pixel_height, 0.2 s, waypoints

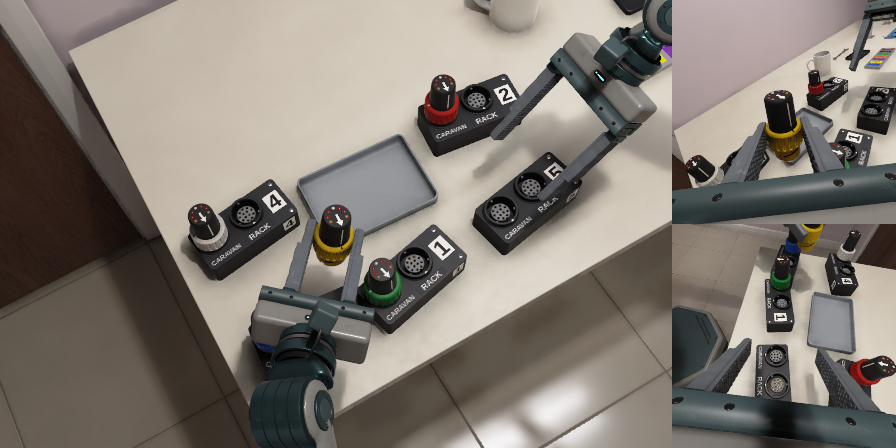R 191 945 520, -58 74 -33, -49 0 87, 96. L -58 916 405, 14 37 92, 97 12 -20, 49. Camera 1095, -6 91 42, 100 6 0

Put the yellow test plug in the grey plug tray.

R490167192493512509468 L333236179500500500490
